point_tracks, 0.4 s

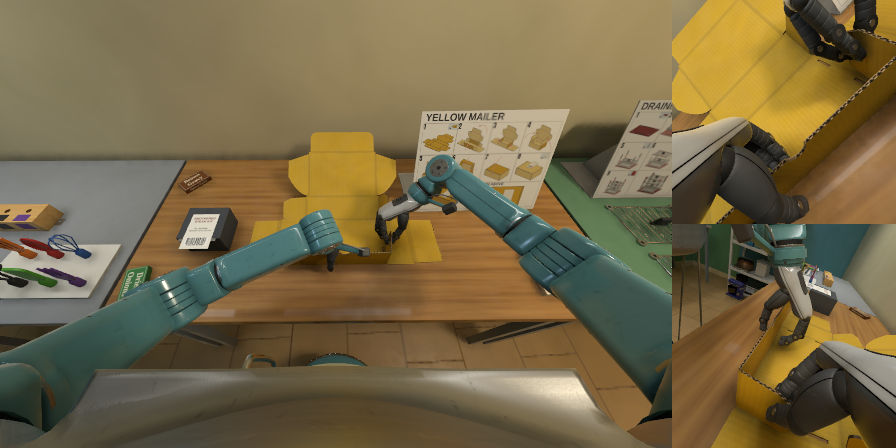R 148 43 630, -1 84 55, -99 -6 8, 0, tips 16 37 124, 21 49 125, 5 50 125. L -14 99 619, 0 77 64, 0 64 -77, 36, tips 15 -21 124, 21 -72 125, 4 -72 125. Base. Head 0 55. Camera 594, 0 -58 -82
0: (394.0, 200.1, 0.564)
1: (391.1, 238.4, 0.629)
2: (383.9, 237.9, 0.631)
3: (0.016, 0.037, 0.124)
4: (0.021, 0.049, 0.125)
5: (0.005, 0.050, 0.125)
10: (329.5, 225.9, 0.542)
11: (329.8, 267.0, 0.597)
12: (330.1, 251.5, 0.640)
13: (0.015, -0.021, 0.124)
14: (0.021, -0.072, 0.125)
15: (0.004, -0.072, 0.125)
base: (0.000, 0.000, 0.000)
head: (-0.001, 0.956)

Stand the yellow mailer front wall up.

0: (394.0, 202.4, 0.568)
1: (391.3, 240.2, 0.633)
2: (384.1, 239.7, 0.634)
3: (0.016, 0.059, 0.115)
4: (0.019, 0.036, 0.119)
5: (0.005, 0.044, 0.123)
10: (329.4, 227.0, 0.547)
11: (329.9, 267.7, 0.602)
12: (330.2, 252.1, 0.646)
13: (0.015, -0.021, 0.125)
